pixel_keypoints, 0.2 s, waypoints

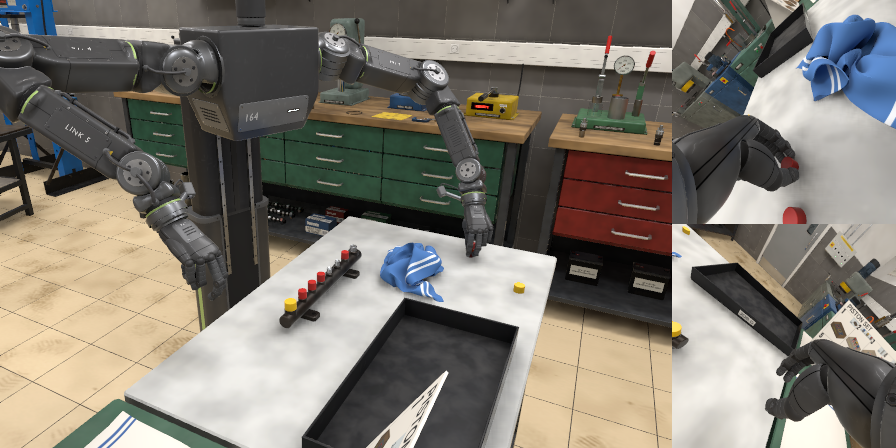R -213 103 836, -1 92 40, 85 22 -48, 31, tips 13 18 105, 20 61 105, 5 61 106, -8 34 55, -18 33 50. L 345 68 1329, -1 92 39, -6 -39 92, 12, tips 12 -26 105, 20 -49 106, 5 -52 105, -8 -33 55, -18 -33 50. Base. Camera 603, 1 -92 -40

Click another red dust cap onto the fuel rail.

R362491500t500500500i500500500m500500500r500500500l500500500 L637472500631535496633540504t501491498i499502499m500504498r500500498l501500498 B500500500
